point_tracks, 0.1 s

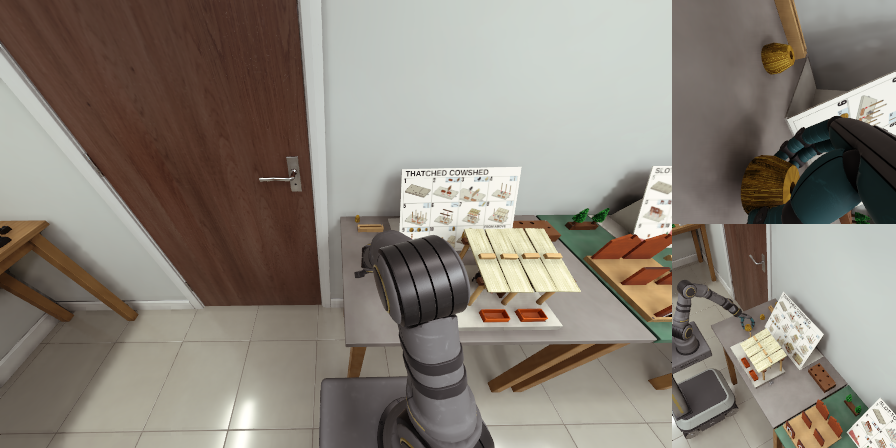R 202 155 754, 48 72 49, 25 -66 71, 41, tips 13 10 104, 20 65 105, 5 63 105. Base. Camera 663, 0 -74 -68
0: (383.0, 245.7, 0.694)
1: (396.6, 278.2, 0.732)
2: (397.6, 263.2, 0.776)
3: (0.013, 0.010, 0.104)
4: (0.020, 0.065, 0.105)
5: (0.005, 0.063, 0.105)
base: (0.000, 0.000, 0.000)

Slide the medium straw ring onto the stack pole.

0: (395.5, 231.5, 0.647)
1: (408.9, 265.8, 0.688)
2: (409.9, 254.2, 0.721)
3: (0.014, 0.025, 0.103)
4: (0.019, 0.058, 0.105)
5: (0.005, 0.056, 0.103)
